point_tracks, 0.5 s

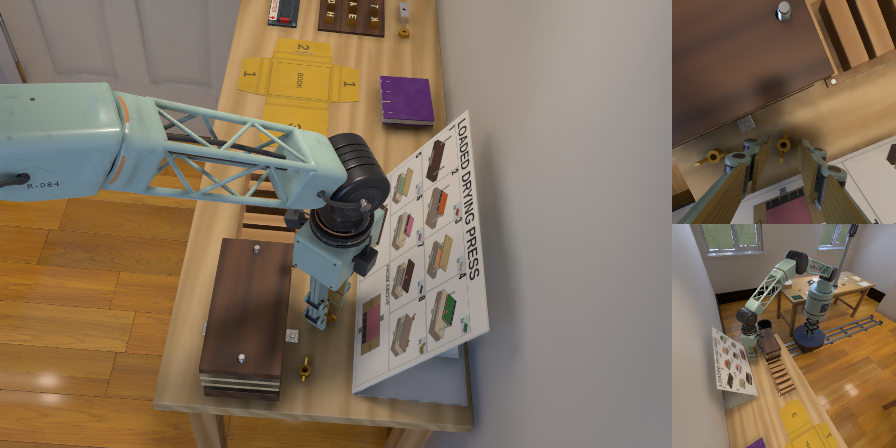R -16 140 1084, -10 59 80, 56 -63 54, 42. Base. Camera 995, 10 -59 -80
0: (332.0, 267.0, 0.988)
1: (315.1, 317.4, 1.067)
2: (335.6, 292.2, 1.100)
base: (0.000, 0.000, 0.000)

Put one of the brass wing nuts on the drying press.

0: (331.1, 272.3, 0.999)
1: (314.5, 321.7, 1.079)
2: (334.8, 296.7, 1.112)
